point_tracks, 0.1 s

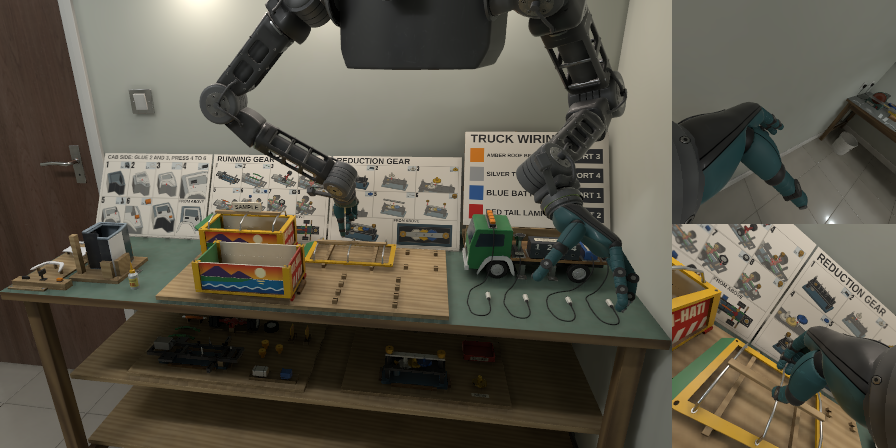R 24 16 1450, 4 90 42, 18 -43 89, 27, tips 15 26 124, 24 68 125, 7 68 125, -10 40 66. L 365 94 732, -43 85 -30, -85 -27 44, 96, tips 15 12 123, 21 -106 124, 4 -106 125, -13 -107 122. Base. Camera 642, -3 -93 -36
0: (341.4, 190.6, 1.399)
1: (341.7, 231.8, 1.429)
2: (344.2, 224.9, 1.471)
3: (0.015, 0.026, 0.124)
4: (0.024, 0.068, 0.125)
5: (0.007, 0.068, 0.125)
6: (-0.010, 0.040, 0.066)
10: (600.0, 217.6, 0.769)
11: (538.6, 273.3, 0.758)
12: (622.1, 298.8, 0.706)
13: (0.015, 0.012, 0.123)
14: (0.021, -0.106, 0.124)
15: (0.004, -0.106, 0.125)
16: (-0.013, -0.107, 0.122)
base: (0.000, 0.000, 0.000)

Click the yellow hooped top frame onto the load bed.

0: (341.1, 198.6, 1.409)
1: (341.5, 239.4, 1.439)
2: (344.0, 232.3, 1.481)
3: (0.015, 0.026, 0.125)
